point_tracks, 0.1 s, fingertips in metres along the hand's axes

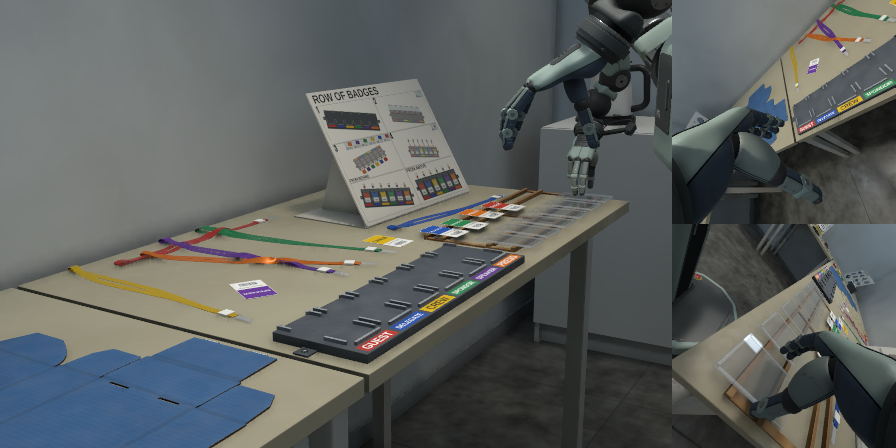R 557 -83 1923, 3 97 23, -54 21 -81, 71, tips 13 -3 105, 20 80 105, 5 82 105, -9 34 55. L 259 -101 1037, 2 97 24, 98 3 -20, 81, tips 13 10 103, 18 -89 104, 3 -90 105, -11 -90 102. Base. Camera 427, -2 -97 -24
0: (585.9, 132.7, 1.895)
1: (589.8, 182.7, 1.960)
2: (577.3, 189.8, 1.886)
3 thumb: (0.013, -0.003, 0.105)
4 index: (0.020, 0.080, 0.105)
5 middle: (0.005, 0.082, 0.105)
6 ring: (-0.009, 0.034, 0.055)
10: (553.6, 37.5, 1.008)
11: (592.9, 139.5, 1.027)
12: (507.2, 138.8, 1.047)
13 thumb: (0.013, 0.010, 0.103)
14 index: (0.018, -0.089, 0.104)
15 middle: (0.003, -0.090, 0.105)
16 ring: (-0.011, -0.090, 0.102)
base: (0.000, 0.000, 0.000)

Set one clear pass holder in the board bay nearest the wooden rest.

0: (586.1, 136.5, 1.898)
1: (589.5, 186.3, 1.962)
2: (577.7, 193.2, 1.891)
3 thumb: (0.013, 0.002, 0.105)
4 index: (0.020, 0.078, 0.106)
5 middle: (0.005, 0.079, 0.106)
6 ring: (-0.008, 0.034, 0.055)
10: (553.7, 37.6, 1.008)
11: (593.1, 139.6, 1.027)
12: (507.3, 138.9, 1.047)
